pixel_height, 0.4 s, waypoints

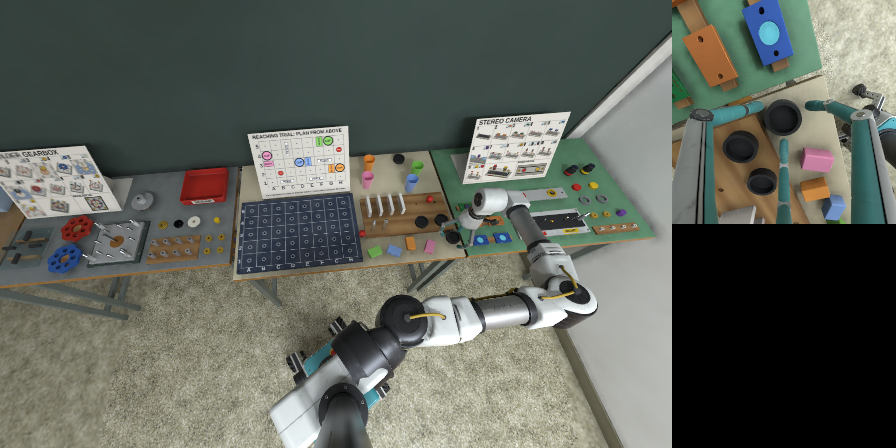R 499 1004 463, 0 100 0, -69 0 -72, 73, tips 0 -42 200, 37 22 200, -37 22 200. Base. Head -36 62. Camera 1033, 0 89 46, 100 1 0

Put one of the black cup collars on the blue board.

R453236027501500500489t500505500i495497500m505497500 B500500500 E501500
